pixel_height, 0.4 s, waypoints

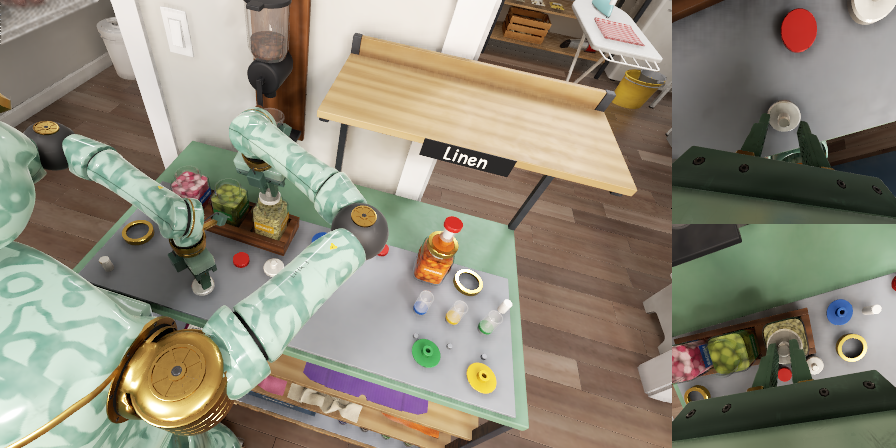R -94 620 631, 8 96 25, 95 0 -31, 17. L -236 749 457, 1 100 0, 67 0 -74, 40. Base. Camera 802, 8 75 65, 99 -11 0

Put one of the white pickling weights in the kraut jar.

R269199148500500500483 L200279037500500500500 B500500500
